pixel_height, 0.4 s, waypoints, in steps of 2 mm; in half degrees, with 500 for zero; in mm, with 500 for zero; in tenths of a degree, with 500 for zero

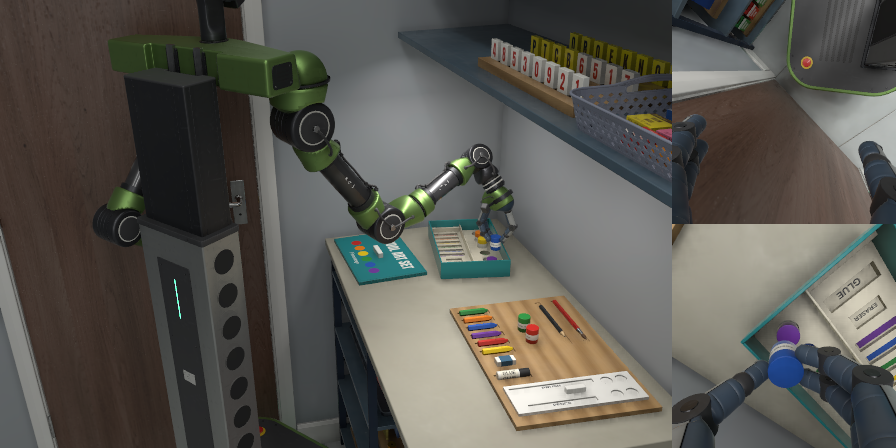R 423 893 1863, 0 100 -1, -82 0 57, 21, tips 0 -20 145, 12 18 147, -12 19 146. L -411 1089 1937, 13 98 16, -62 21 -75, 126, tips 0 75 145, 12 -74 147, -12 -74 147. Base. Camera 1857, -2 41 91, 100 4 0

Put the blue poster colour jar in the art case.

R489233477501500500485t500511496i500491497m500492497 L218293384500500500500 B500500500
